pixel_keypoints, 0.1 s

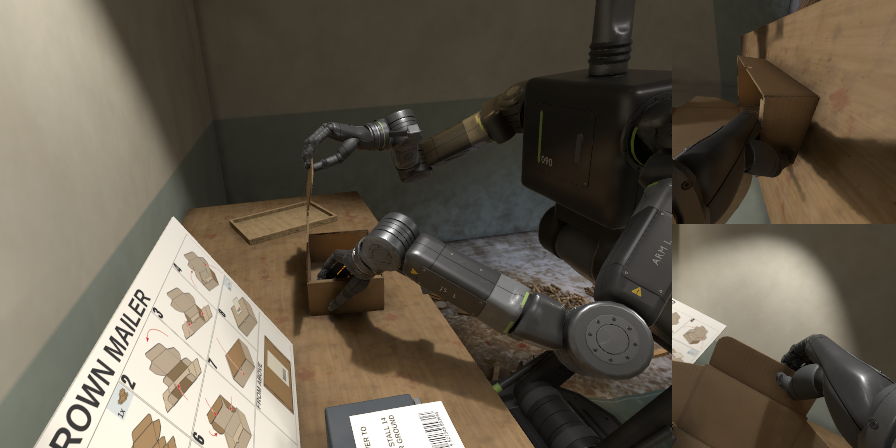R -43 -117 842, -63 77 -8, -69 -61 -39, 0, tips 16 47 121, 20 63 124, 4 56 126, -12 57 122, -28 59 109. L -6 152 799, -58 76 30, -9 30 -95, 3, tips 19 -43 123, 20 -62 124, 5 -60 125, -12 -58 121, -27 -59 109. Base. Camera 1277, -6 -92 -39

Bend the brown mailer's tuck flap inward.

R528365515488426506482414506t501516492i500491497m501487493r500499500l500498499 L533548500495619504496612497t499481491i500515494m500505498r500501500l500500500 B500500500
